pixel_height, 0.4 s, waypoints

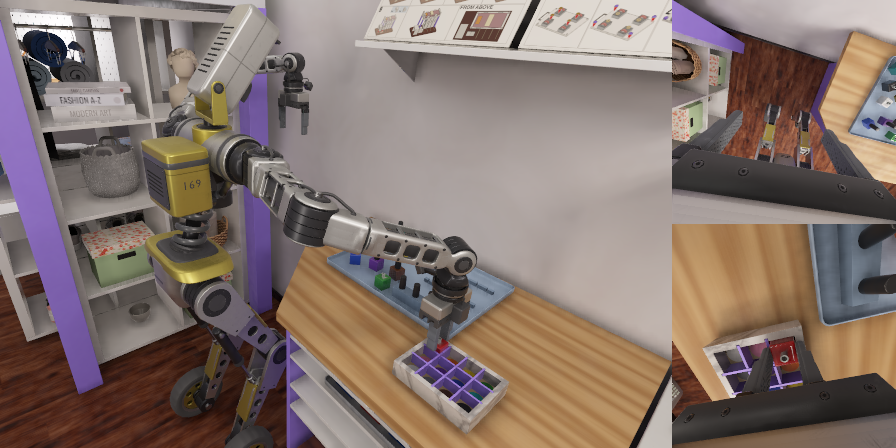R 249 575 649, 0 100 0, 76 0 65, 32. L -133 294 1365, 0 100 0, 69 0 -72, 110. Base. Camera 628, 2 43 90, 100 -5 0

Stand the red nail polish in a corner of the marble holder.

R437339053500500500515 L292127334 B500500500
